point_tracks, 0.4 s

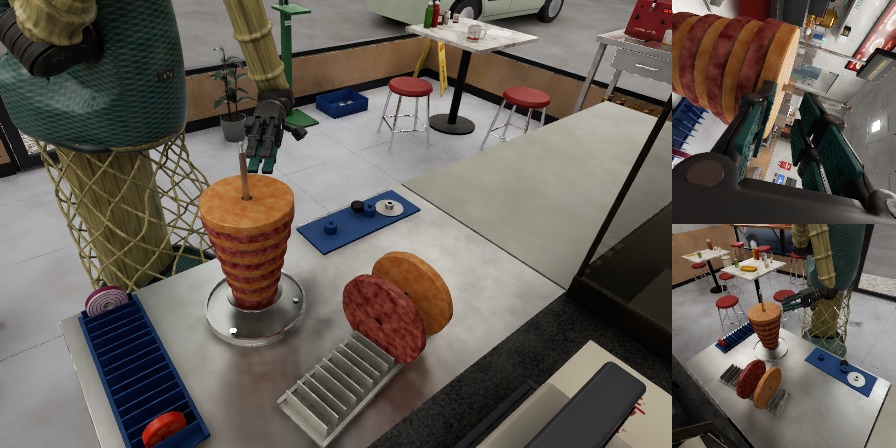R -154 -131 878, -5 73 -69, 2 -69 -73, 26. Camera 744, 5 -79 -60
0: (267.9, 124.2, 0.960)
1: (260.1, 166.9, 0.895)
2: (257.7, 148.9, 0.861)

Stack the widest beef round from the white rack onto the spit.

0: (287.0, 110.3, 0.939)
1: (282.1, 161.0, 0.899)
2: (275.9, 145.2, 0.857)
